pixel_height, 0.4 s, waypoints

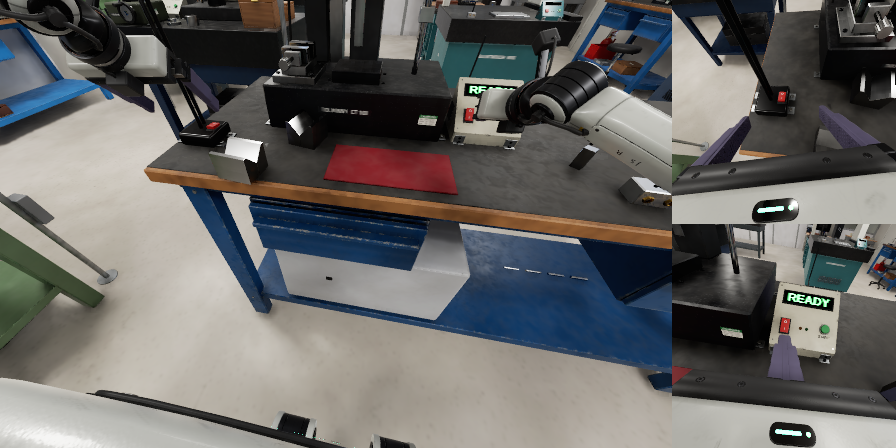R 350 244 579, 13 47 87, 99 0 -15, 0. L -330 202 535, -2 71 70, 100 0 3, 128. Camera 605, 0 73 68, 100 0 0

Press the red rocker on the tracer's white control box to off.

R479106366501500500500 L180103403
